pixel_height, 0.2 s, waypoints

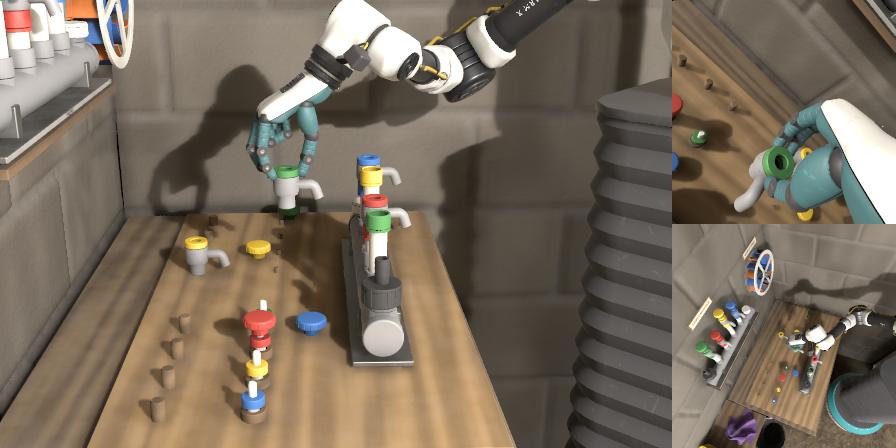R -73 330 1182, 0 100 0, -98 0 -19, 28, tips 15 25 124, 24 68 125, 6 68 125, -10 42 56, -22 42 51. Base. Camera 552, 0 33 94, 100 0 0

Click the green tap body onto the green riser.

R313160243500500499485t502525492i498486496m500489496r500500500l501500500 B500500500
